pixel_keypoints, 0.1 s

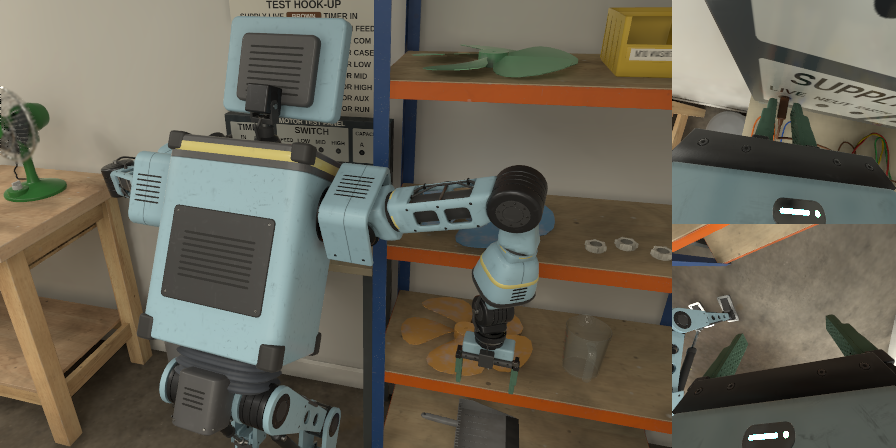R 352 374 1258, 3 90 43, 93 13 -34, 110. L -334 -160 1885, 20 42 89, 96 10 -26, 21. Base. Camera 1611, -3 -90 -44

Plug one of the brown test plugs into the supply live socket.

R651672500 L392402493411429493397428494 B500500500
